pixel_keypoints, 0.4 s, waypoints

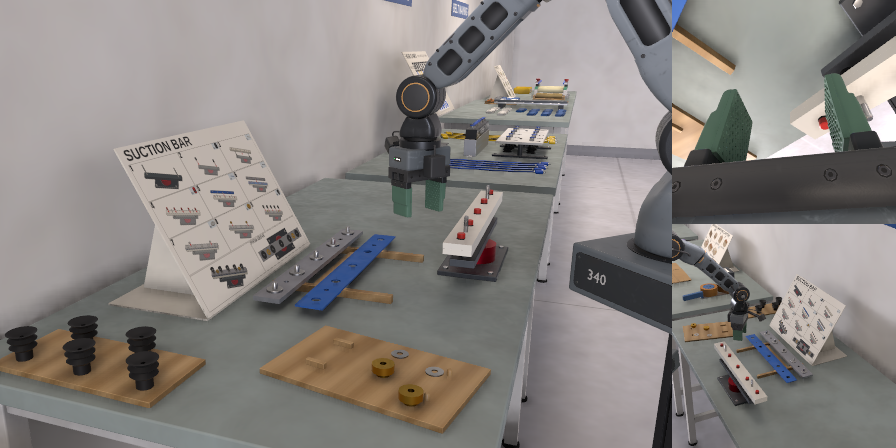R 144 -32 1117, 1 96 27, 83 -16 53, 61. Base. Camera 416, 0 -96 -27

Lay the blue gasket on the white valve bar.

R541395543516492562563492523 B500500500
